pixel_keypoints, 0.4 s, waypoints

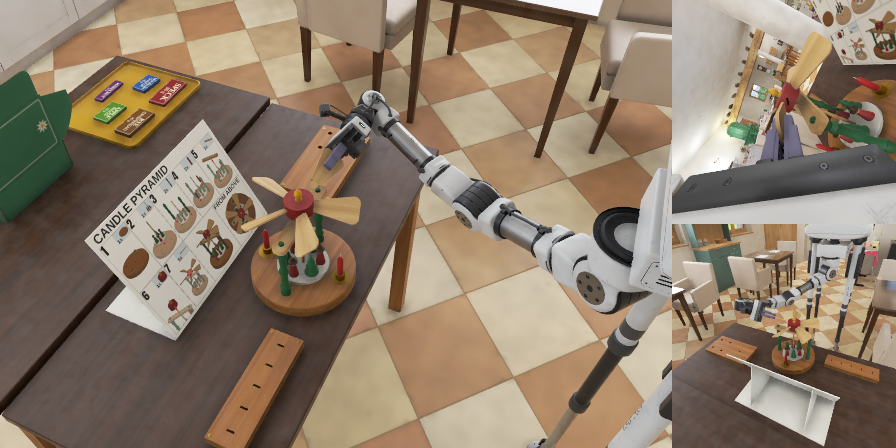R -18 -131 1338, -46 68 -57, -50 33 80, 3. Base. Camera 1146, 0 -68 -73

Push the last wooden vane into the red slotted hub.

R510367501489414503486418499 B500500500
